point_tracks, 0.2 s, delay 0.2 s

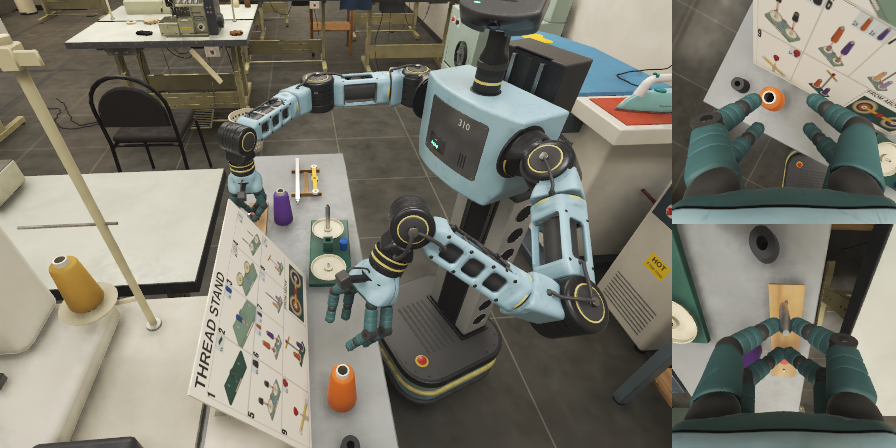R -227 -30 1014, 0 76 65, -99 7 -9, 7, tips 19 -10 131, 19 13 131, -19 5 130, -19 -5 130. L 23 179 654, -40 83 38, -54 -56 63, 46, tips 19 31 131, 19 -31 131, -19 -31 131, -19 31 131. Base. Camera 754, 1 -76 -66
0: (243.0, 174.1, 0.935)
1: (255.1, 211.6, 1.015)
2: (244.8, 212.3, 1.012)
3: (0.019, -0.010, 0.131)
4: (0.019, 0.013, 0.131)
5: (-0.019, 0.005, 0.130)
6: (-0.019, -0.005, 0.130)
10: (379.7, 272.4, 0.608)
11: (338.0, 313.2, 0.675)
12: (359.4, 341.2, 0.633)
13: (0.019, 0.031, 0.131)
14: (0.019, -0.031, 0.131)
15: (-0.019, -0.031, 0.131)
16: (-0.019, 0.031, 0.131)
base: (0.000, 0.000, 0.000)

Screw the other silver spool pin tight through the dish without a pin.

0: (253.6, 161.7, 0.912)
1: (263.3, 200.0, 0.995)
2: (256.5, 202.8, 0.985)
3: (0.019, 0.002, 0.125)
4: (0.019, -0.007, 0.121)
5: (-0.019, -0.010, 0.120)
6: (-0.019, 0.010, 0.120)
10: (379.7, 272.5, 0.608)
11: (338.0, 313.3, 0.675)
12: (359.4, 341.2, 0.633)
